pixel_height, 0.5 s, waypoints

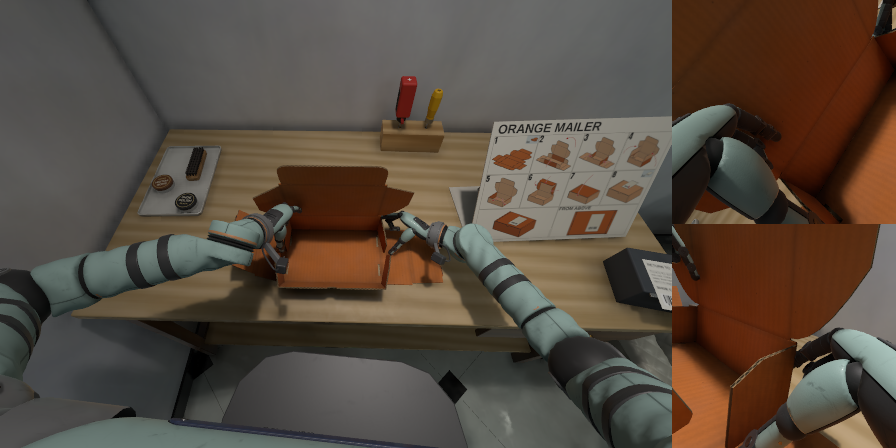R 120 621 379, -74 68 -1, -38 -40 83, 58, tips 15 -11 103, 13 81 106, 5 37 62. L -106 542 343, 10 97 22, -36 24 -90, 60, tips 13 10 103, 13 -88 104, 5 -37 62. Base. Head 5 52. Camera 653, 0 84 55, 100 1 0

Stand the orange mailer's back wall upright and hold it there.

R383236021503498500505t476492490i502493501m500499500 L289203118517506494501t500499500i499499499m500500500 B500500500 E499499
